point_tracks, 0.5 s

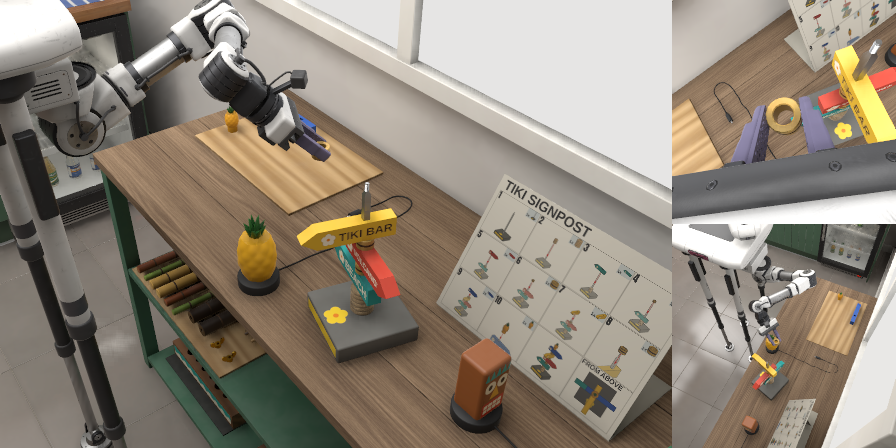R -28 -138 1296, 70 47 54, 20 61 -77, 32. Base. Camera 1035, 1 -79 -61
0: (270.0, 110.5, 1.230)
1: (316.9, 139.5, 1.316)
2: (322.1, 154.6, 1.276)
base: (0.000, 0.000, 0.000)

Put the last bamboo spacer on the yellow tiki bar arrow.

0: (281.1, 107.5, 1.179)
1: (333.3, 148.8, 1.236)
2: (332.8, 155.1, 1.220)
